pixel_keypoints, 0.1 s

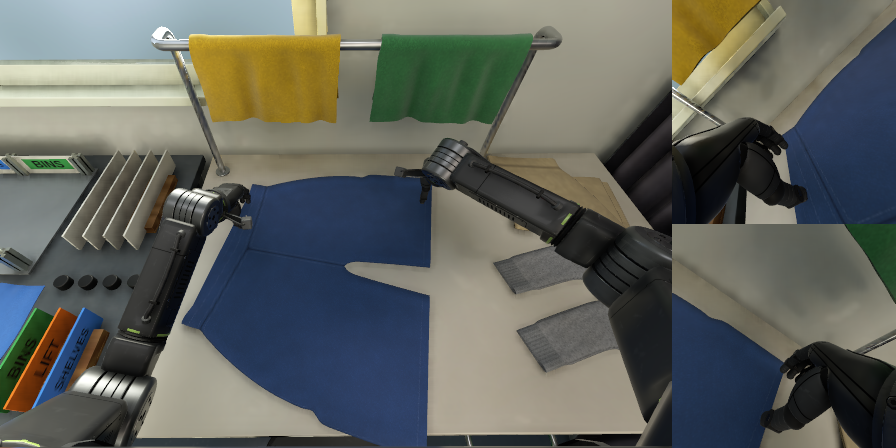R 210 -84 732, 1 57 82, 26 -80 54, 52, tips 13 7 105, 18 72 106, 3 72 105, -10 72 102, -23 72 93. L -215 -28 709, 1 44 90, -7 89 -44, 52, tips 13 -8 105, 18 -72 106, 3 -72 105, -10 -72 102, -23 -72 93. Base. Head 0 53. Camera 1392, 0 -60 -80

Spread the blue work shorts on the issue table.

R595382543583452540584424534t500500500m500501500l500500499 L393413549405480538413444540t500500500i500500500m500499500r500500500l500500499 B500500500
